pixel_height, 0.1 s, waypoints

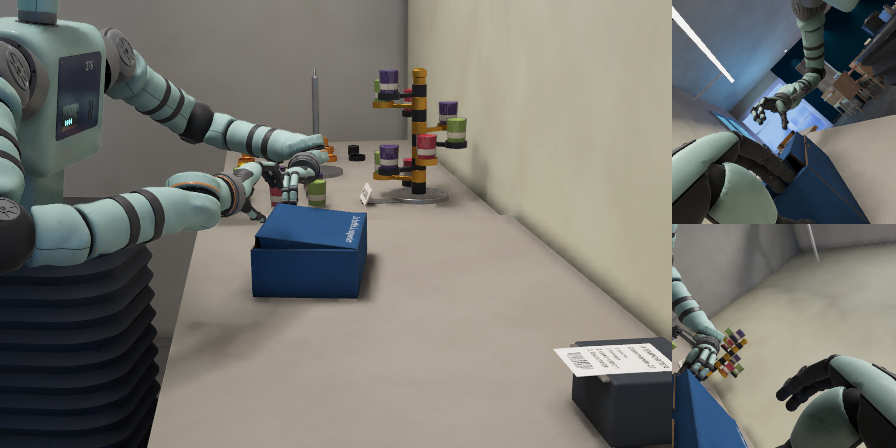R -116 309 1379, 39 64 66, 33 -77 55, 49, tips 12 9 105, 18 71 106, 3 70 105. L -92 387 1628, -5 80 -60, 8 60 79, 36, tips 13 -15 105, 17 -64 106, 3 -64 105. Base. Camera 464, 0 25 97, 100 2 0

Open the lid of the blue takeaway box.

R266199155499501500501t500499500i500500500 L290214070503500501484t500500500i500501500m500509499 B500501499
